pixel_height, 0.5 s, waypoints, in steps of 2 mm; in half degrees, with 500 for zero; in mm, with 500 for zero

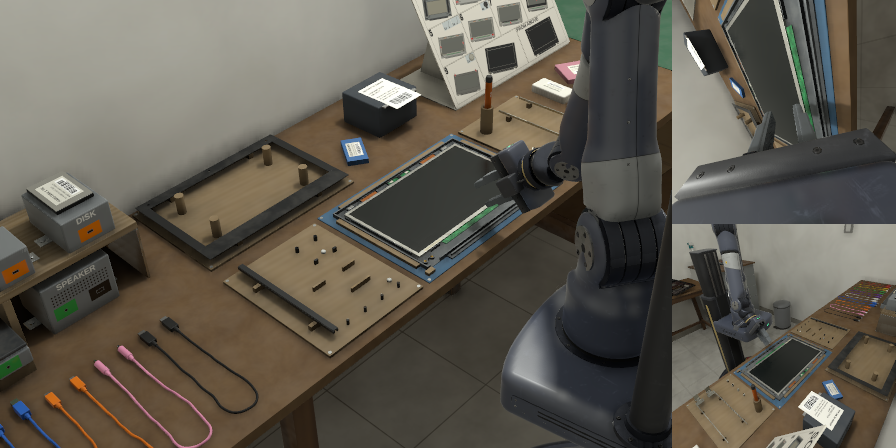R 205 944 1311, -52 67 53, 47 74 -48, 29. Camera 1816, -4 60 80, 100 7 0

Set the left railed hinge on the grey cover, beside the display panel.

R549151430497526441500
